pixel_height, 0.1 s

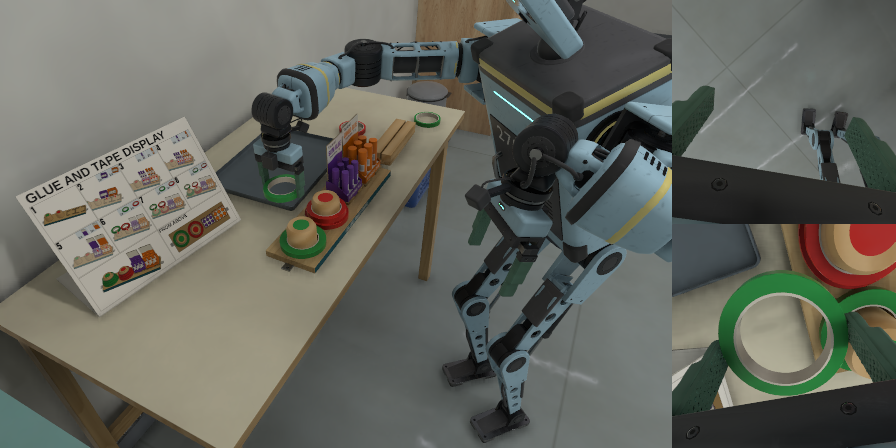R -152 709 1008, 1 100 2, 86 0 -51, 96. L 231 548 558, -19 98 -7, -18 3 98, 110. Base. Camera 833, -2 64 77, 100 3 0

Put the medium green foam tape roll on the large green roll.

R289197124500497500499 L491261286500500500500
